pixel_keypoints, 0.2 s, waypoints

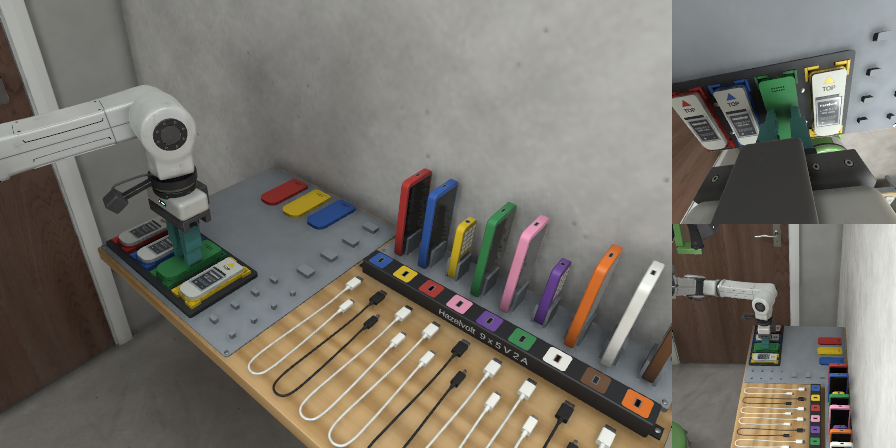R -245 45 805, -2 82 58, 75 40 -53, 20. Base. Camera 544, 2 -82 -58

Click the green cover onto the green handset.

R341462513347544513361560513 B500500500
